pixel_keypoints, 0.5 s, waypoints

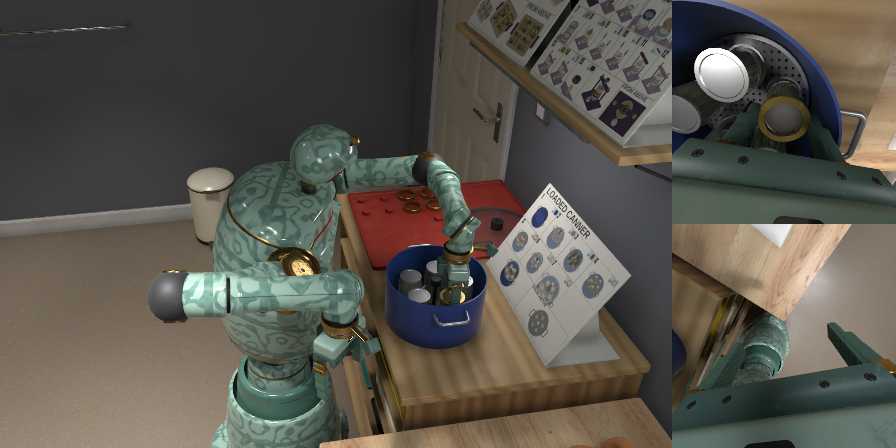R 10 296 1208, 2 84 54, -57 45 -69, 110. L 290 181 1524, 1 84 54, -5 54 -84, 63. Base. Camera 1100, -1 -84 -54

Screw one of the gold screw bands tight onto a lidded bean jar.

R503654500 L619552503603616516626602490 B500500500
